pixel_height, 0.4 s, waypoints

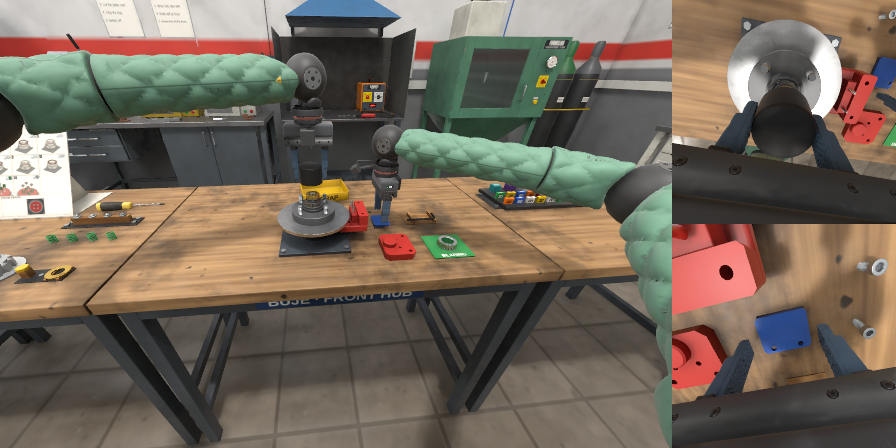R 139 367 662, 0 100 0, -9 0 100, 72. L -64 219 598, 0 100 0, 100 0 4, 57. Base. Head -6 31. Camera 410, 0 53 85, 100 0 0

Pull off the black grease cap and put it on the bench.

R380211043 L292172189500503500490 B500500500
